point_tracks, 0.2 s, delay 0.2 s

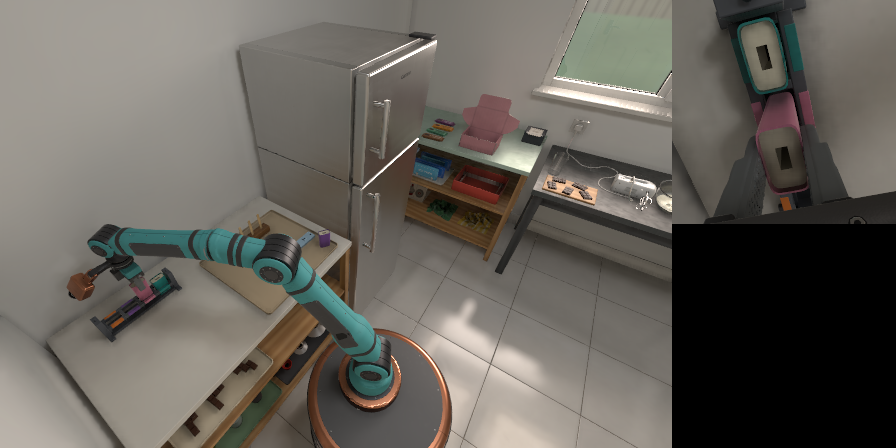R -709 218 1141, 0 74 67, 81 39 -43, 27. Base. Camera 1835, 0 -74 -67
0: (122.7, 261.8, 1.061)
1: (134.3, 280.7, 1.151)
2: (141.3, 286.9, 1.131)
base: (0.000, 0.000, 0.000)

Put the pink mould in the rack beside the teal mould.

0: (128.0, 269.1, 1.087)
1: (137.1, 285.4, 1.183)
2: (147.7, 294.9, 1.152)
